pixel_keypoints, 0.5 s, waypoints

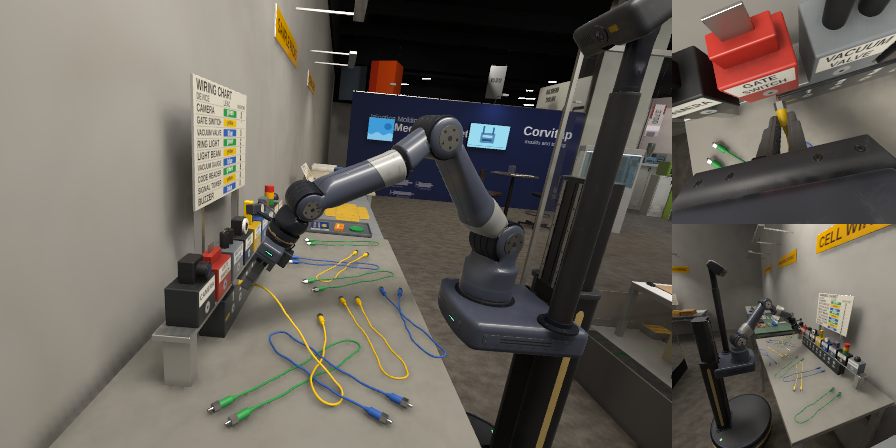R -193 126 739, -59 78 23, 2 -26 96, 12. Base. Camera 474, 9 -96 -26

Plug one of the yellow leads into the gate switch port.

R442521500410586508413581492
